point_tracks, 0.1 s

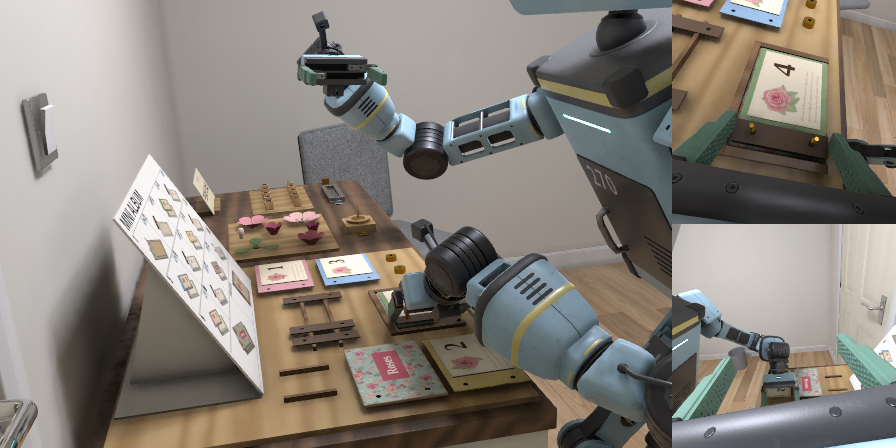R 19 -243 1131, 24 35 -90, -97 5 -24, 110. L 144 135 1062, -9 42 91, 98 -11 14, 101. Base. Camera 482, -7 -95 -29
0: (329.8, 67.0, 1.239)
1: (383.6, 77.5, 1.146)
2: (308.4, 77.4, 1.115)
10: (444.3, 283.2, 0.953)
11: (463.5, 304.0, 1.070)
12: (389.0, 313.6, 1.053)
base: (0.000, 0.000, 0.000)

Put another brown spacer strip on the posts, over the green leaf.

10: (444.4, 284.8, 0.954)
11: (466.3, 305.1, 1.072)
12: (386.4, 315.4, 1.053)
